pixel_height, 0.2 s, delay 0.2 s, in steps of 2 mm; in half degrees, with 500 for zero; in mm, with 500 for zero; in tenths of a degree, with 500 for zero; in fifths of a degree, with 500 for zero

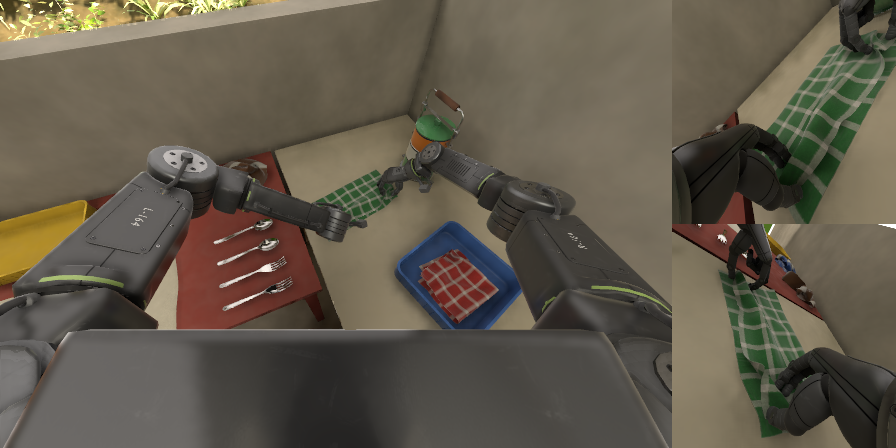R 180 622 485, -1 100 0, -95 -1 30, 20, tips 13 21 104, 20 53 105, 5 54 105, -8 34 54, -17 33 49. L -20 619 351, 0 100 0, 27 0 -96, 29, tips 12 -19 105, 20 -60 106, 5 -61 105, -9 -34 56, -18 -33 50. Base. Head 0 60. Camera 1435, 0 87 50, 100 0 0

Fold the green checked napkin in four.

R387192405500500500501t500498501i500500500m500500500r500500499l500500500 L329224408500500500489t501492499i500506499m500505499r500500499l501500500 B500500500 E501500
